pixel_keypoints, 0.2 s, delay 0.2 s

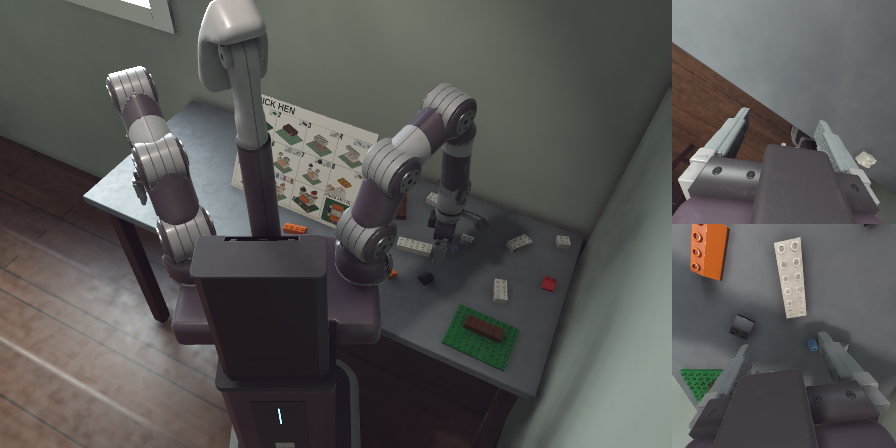R 284 60 1522, 1 67 74, 30 -71 64, 94. L -487 -70 1593, 0 66 75, 100 0 1, 94. Base. Camera 1252, 0 -66 -75

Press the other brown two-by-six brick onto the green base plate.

R591444544583512542588468541 L317415500347461500307461500 B500500500
